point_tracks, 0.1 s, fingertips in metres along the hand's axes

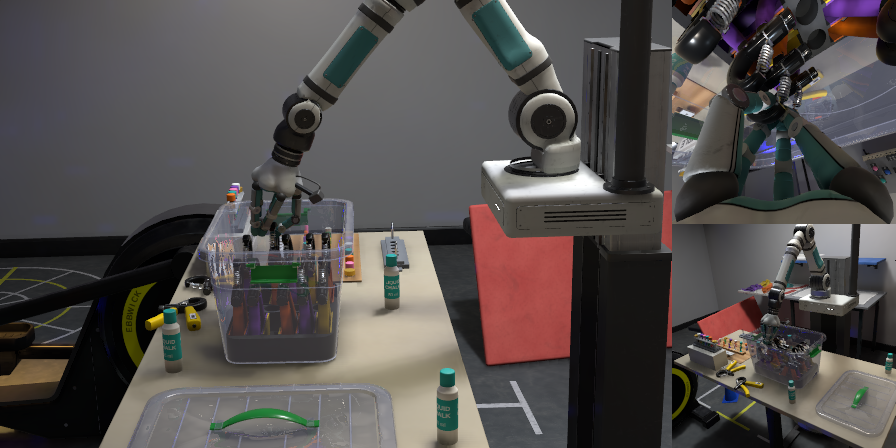R -152 7 2009, -34 89 32, -94 -32 -13, 15, tips 0 -29 147, 3 -4 149, 7 7 151, -5 6 151, -10 -5 148. Base. Camera 718, -3 -97 -26
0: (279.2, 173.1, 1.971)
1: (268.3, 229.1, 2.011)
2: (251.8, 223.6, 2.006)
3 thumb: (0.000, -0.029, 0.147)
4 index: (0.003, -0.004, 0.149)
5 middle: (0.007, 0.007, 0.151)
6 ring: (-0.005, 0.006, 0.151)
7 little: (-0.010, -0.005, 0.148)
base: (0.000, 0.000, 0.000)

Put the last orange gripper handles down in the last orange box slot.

0: (279.3, 176.5, 1.973)
1: (264.9, 231.2, 2.012)
2: (255.4, 228.0, 2.009)
3 thumb: (0.000, -0.026, 0.145)
4 index: (-0.004, 0.001, 0.145)
5 middle: (-0.001, -0.002, 0.146)
6 ring: (0.002, -0.002, 0.146)
7 little: (-0.003, -0.001, 0.144)
